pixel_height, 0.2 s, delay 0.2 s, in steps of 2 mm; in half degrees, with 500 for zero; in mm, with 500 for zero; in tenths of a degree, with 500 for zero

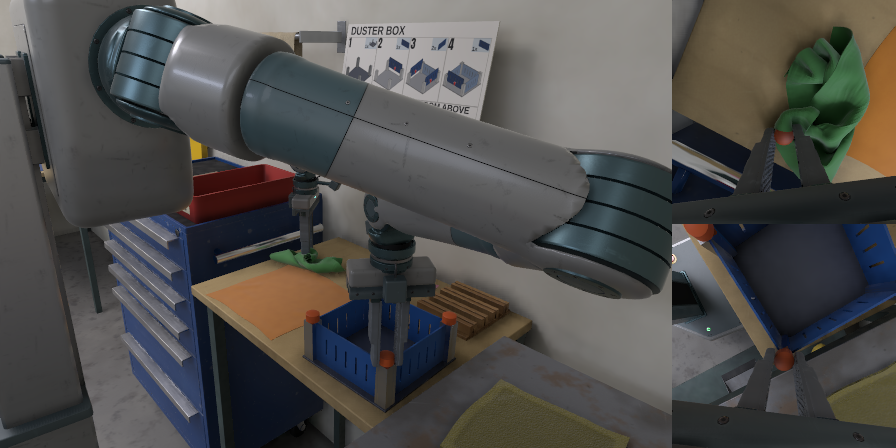R 85 480 664, 0 100 0, 100 0 9, 26. L -77 552 1260, 1 100 0, -17 1 -99, 25. Base. Camera 1428, 0 36 93, 100 -1 0

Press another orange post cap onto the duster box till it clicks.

R385359470500500500489 L306247438500500500490 B500500500
